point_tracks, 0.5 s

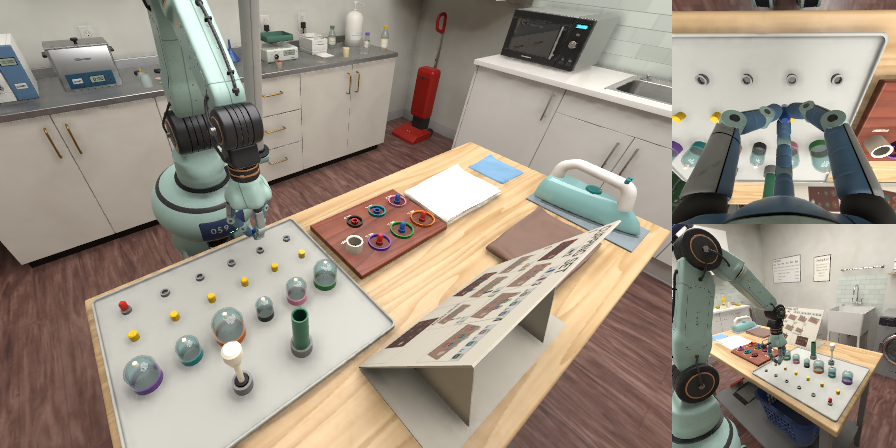R -188 16 732, -4 76 65, 99 -4 12, 8, tips 0 -11 146, 11 6 146, -11 6 146. Base. Camera 588, 4 -76 -65
0: (246.2, 186.5, 0.655)
1: (247.2, 230.3, 0.730)
2: (259.5, 229.8, 0.734)
3: (0.000, -0.011, 0.146)
4: (0.011, 0.006, 0.146)
5: (-0.011, 0.006, 0.146)
base: (0.000, 0.000, 0.000)

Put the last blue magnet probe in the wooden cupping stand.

0: (301.0, 173.0, 0.704)
1: (298.4, 215.0, 0.781)
2: (306.6, 214.6, 0.784)
3: (0.000, 0.005, 0.137)
4: (-0.009, -0.005, 0.133)
5: (0.009, -0.005, 0.132)
